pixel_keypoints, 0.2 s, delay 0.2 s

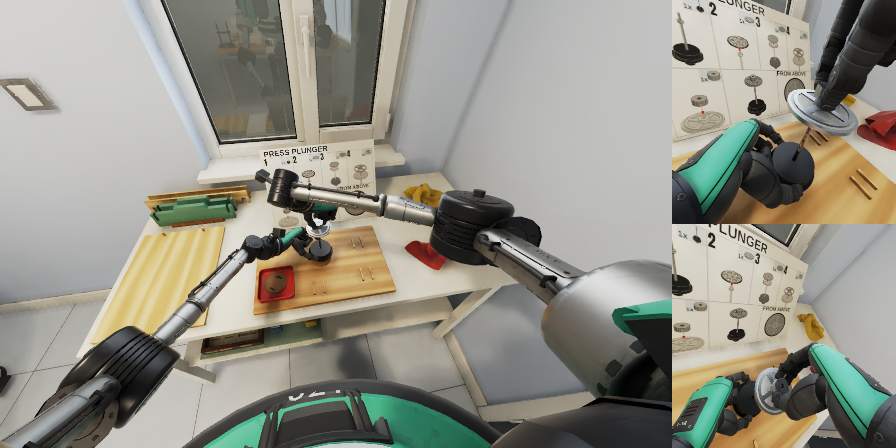R -51 -5 648, -1 67 74, 64 -57 52, 16, tips 16 31 124, 24 62 125, 6 62 125, -10 42 56, -22 42 51. L -63 81 747, 76 50 43, -11 74 -67, 41, tips 16 -8 124, 16 -83 125, 6 -45 63, -10 -43 56, -22 -41 51. Base. Head -9 47. Camera 1434, 0 -67 -74

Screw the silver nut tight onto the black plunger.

R479447501479498507485493494t502517495i498491497m500493497r500501500l500500500 L451511505480545512482529498t498467494i502533493m500501500r500501500l500500500 B500500500
